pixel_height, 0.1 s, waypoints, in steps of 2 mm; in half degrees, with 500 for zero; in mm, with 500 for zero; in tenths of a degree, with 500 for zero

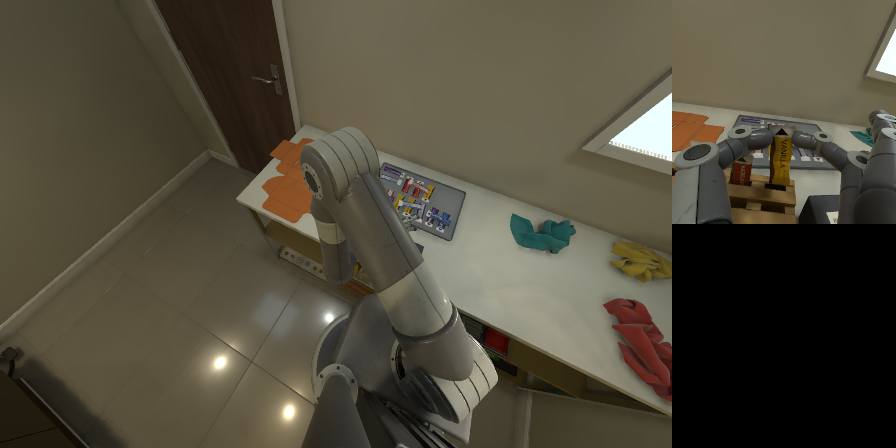R 172 663 443, 60 2 80, 79 -16 -59, 23, tips 0 -26 158, 30 113 166, 0 19 160, -30 115 165. Base. Camera 1658, 0 87 50, 100 0 0

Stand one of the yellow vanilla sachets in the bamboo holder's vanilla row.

R383208495500500500497t500502499m500498499r500503498 B500500500
